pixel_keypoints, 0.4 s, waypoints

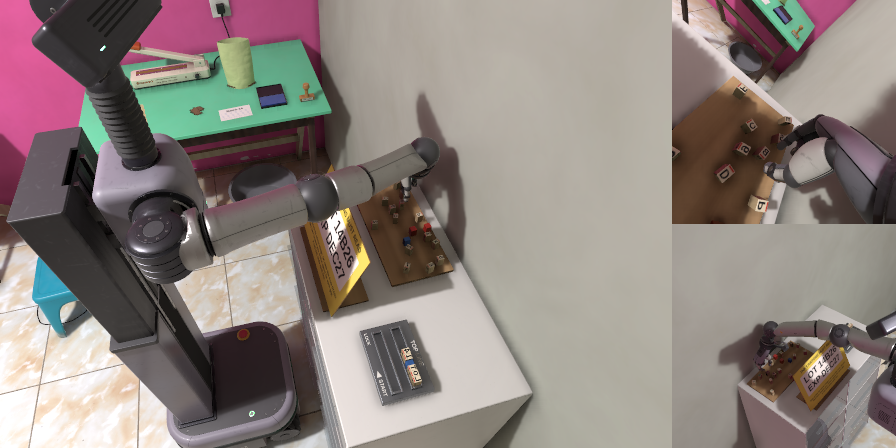R 182 -79 1154, 2 78 62, -3 -62 78, 13, tips 13 22 104, 13 57 105, 5 37 62, -8 34 56. Base. Camera 899, -2 -65 -76

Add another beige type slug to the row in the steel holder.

R567402514566467510564454515t500500500i500499500m500500500r500500500 B500500500
